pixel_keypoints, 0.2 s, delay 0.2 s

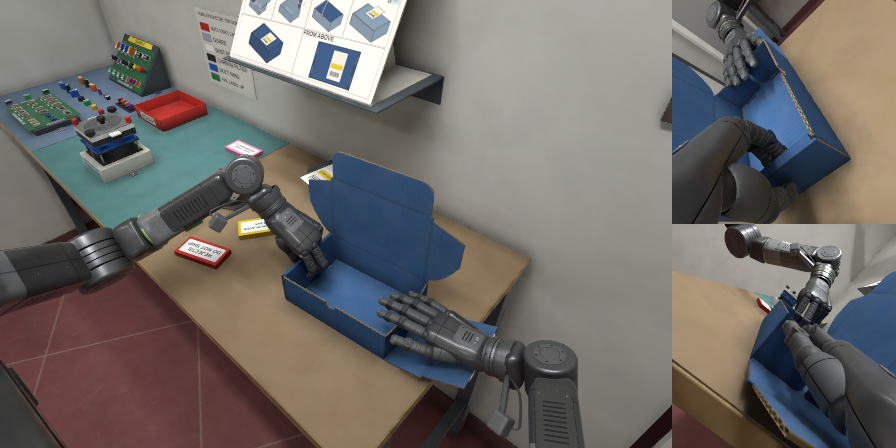R 142 226 737, -40 42 81, -69 -72 4, 30, tips 55 104 74, 27 144 96, 4 154 102, -17 144 98, -39 123 85. L -65 89 840, 13 69 71, -81 -34 48, 9, tips 15 -42 123, 23 -66 124, 6 -67 123, -10 -43 56, -22 -42 52. Base. Camera 643, -3 -77 -64

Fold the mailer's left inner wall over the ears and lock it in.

R619672511586709506569682508t500500501i500498502m500500500r500500500l500492509 L457506504465563500472570505t506461476i499512496m500511496r499500501l500500499
